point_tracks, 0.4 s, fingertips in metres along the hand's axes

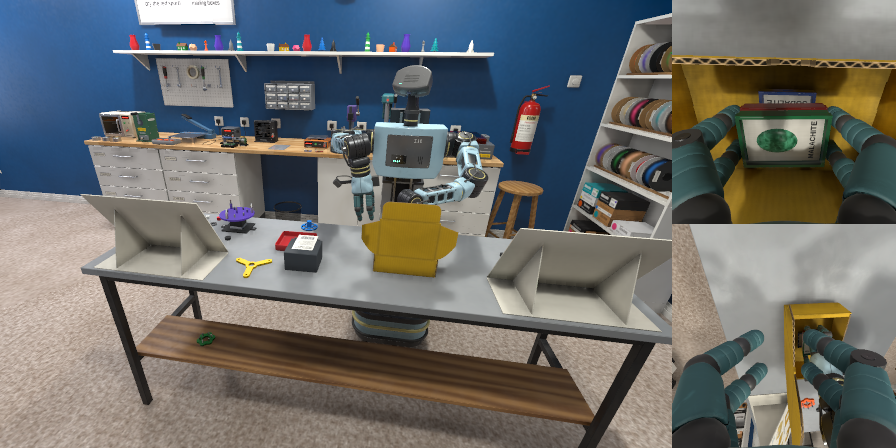R 99 -37 1049, 16 87 46, 16 -48 86, 35, tips 19 -26 131, 19 25 131, -19 25 131, -19 -25 131. L 252 119 1202, -2 91 42, 99 8 -13, 74, tips 18 45 131, 19 -46 131, -19 -45 131, -19 45 131. Base. Camera 637, 2 -91 -42
0: (360.6, 177.3, 0.994)
1: (364.5, 215.7, 1.025)
2: (365.9, 208.1, 1.072)
3 thumb: (0.019, -0.026, 0.131)
4 index: (0.019, 0.025, 0.131)
5 middle: (-0.019, 0.025, 0.131)
6 ring: (-0.019, -0.025, 0.131)
10: (405.8, 225.8, 1.151)
11: (415.2, 255.9, 1.196)
12: (389.6, 253.7, 1.208)
13 thumb: (0.018, 0.045, 0.131)
14 index: (0.019, -0.046, 0.131)
15 middle: (-0.019, -0.045, 0.131)
16 ring: (-0.019, 0.045, 0.131)
base: (0.000, 0.000, 0.000)

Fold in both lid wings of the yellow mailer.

4 index: (0.019, 0.026, 0.131)
5 middle: (-0.019, 0.026, 0.131)
10: (406.0, 225.6, 1.151)
11: (417.1, 255.8, 1.195)
12: (388.1, 253.3, 1.208)
13 thumb: (0.018, 0.051, 0.131)
14 index: (0.019, -0.052, 0.131)
15 middle: (-0.019, -0.051, 0.131)
16 ring: (-0.019, 0.051, 0.131)
